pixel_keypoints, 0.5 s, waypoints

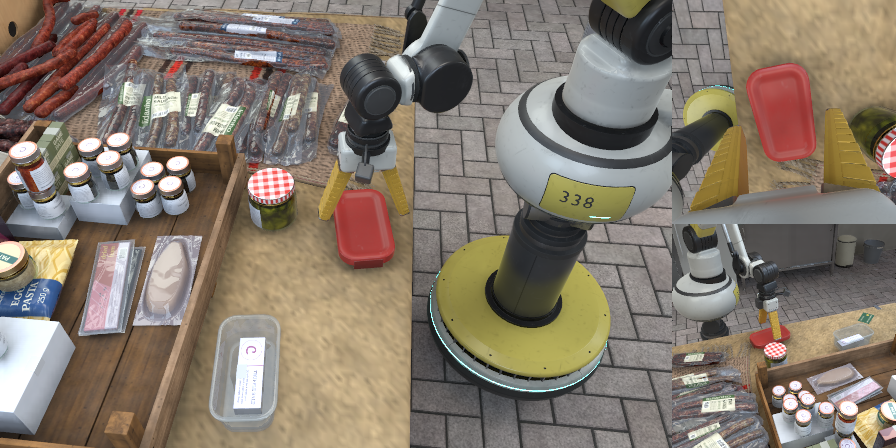R 48 -18 1000, 0 68 73, -100 7 -7, 111. Camera 769, 0 -68 -73

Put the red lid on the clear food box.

R528433531561501528489509529
